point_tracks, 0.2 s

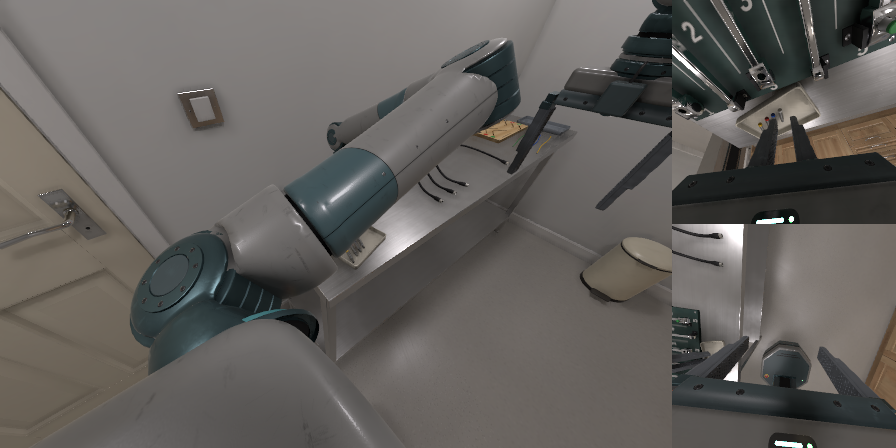R 396 -75 403, 0 73 68, 59 55 -59, 128. L 71 7 667, 20 95 23, 93 -26 26, 24. Camera 517, 0 -73 -69
0: (611.1, 109.5, 0.321)
1: (511.6, 164.9, 0.447)
2: (608.9, 201.6, 0.360)
10: (351.2, 185.5, 0.640)
11: (365.4, 223.5, 0.673)
12: (352.0, 227.4, 0.661)

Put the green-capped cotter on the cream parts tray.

0: (612.2, 109.5, 0.320)
1: (512.1, 164.8, 0.446)
2: (609.7, 201.8, 0.359)
10: (357.6, 173.2, 0.619)
11: (368.7, 211.7, 0.670)
12: (354.8, 215.1, 0.661)
